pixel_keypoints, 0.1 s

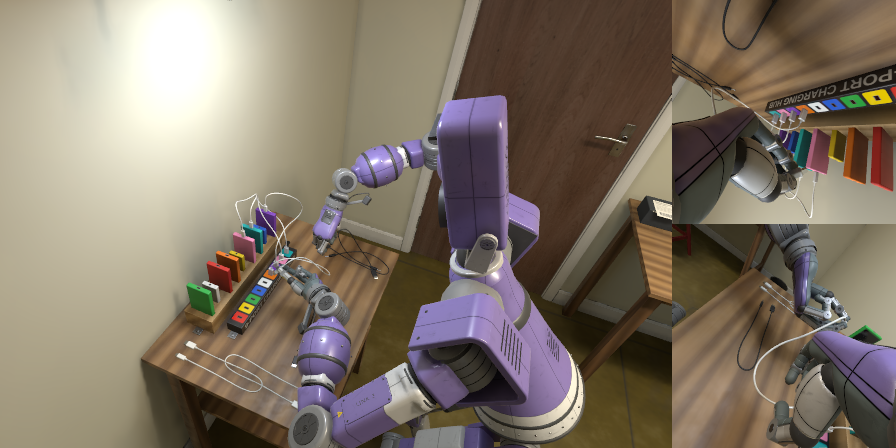R -27 76 1295, -8 69 72, -47 61 -64, 13, tips 18 27 106, 17 67 107, 7 43 74, -10 40 66. L -149 129 1158, -80 -54 25, -23 -11 -97, 1, tips 15 -37 124, 24 -52 126, 6 -53 125, -10 -42 56. Base. Camera 1049, 8 -74 -66

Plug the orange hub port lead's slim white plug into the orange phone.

R504484534503524524498529529t500500500i500500500m500500500r500500500 L478588490440561498442560491t503477490i496513494m499511494r500500500 B500500500
